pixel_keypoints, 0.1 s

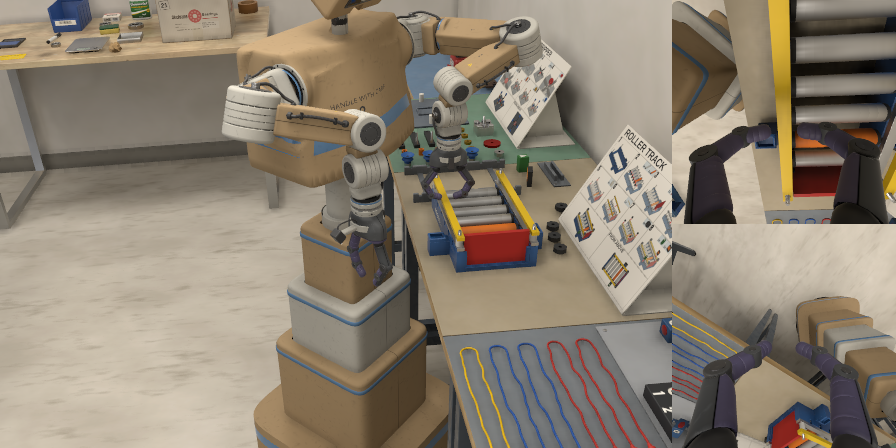R 66 101 1432, 6 86 50, -63 -36 69, 27, tips 0 -22 146, 0 21 147. L 284 -63 1835, 5 86 51, 100 -8 3, 27, tips 0 22 130, 0 -21 130. Base. Camera 995, -5 -86 -50

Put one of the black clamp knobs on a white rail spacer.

R530496500541582498523566501t500500500 L611390495618453496602455496t500500500i500499500 B500500500
